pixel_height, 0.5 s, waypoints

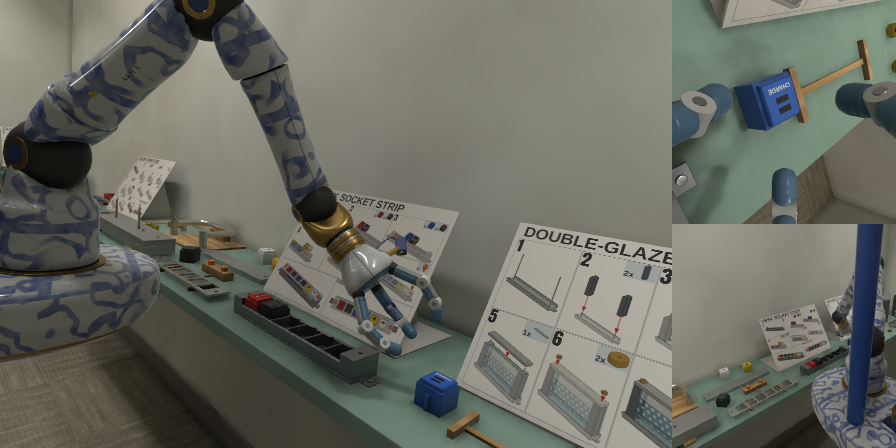R 140 239 610, 67 65 -35, -10 -38 -92, 70, tips 0 -43 146, 37 21 146, -37 22 146. Base. Camera 338, 2 15 99, 99 -10 0

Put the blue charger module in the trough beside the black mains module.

R435339097498541498501t500501500i499500500m500500500 B500500500
